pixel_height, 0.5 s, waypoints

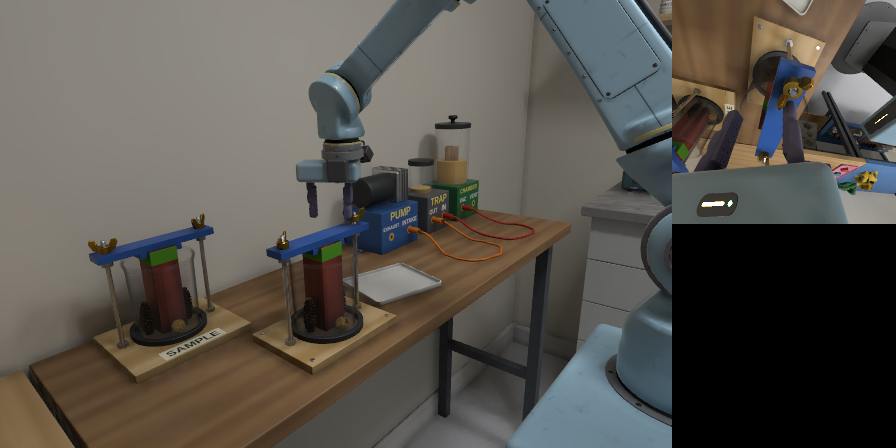R 6 199 761, 0 100 1, 97 1 -25, 50. Base. Camera 406, -1 28 96, 100 4 0

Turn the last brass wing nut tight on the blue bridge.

R348206206499499500500 B500500500
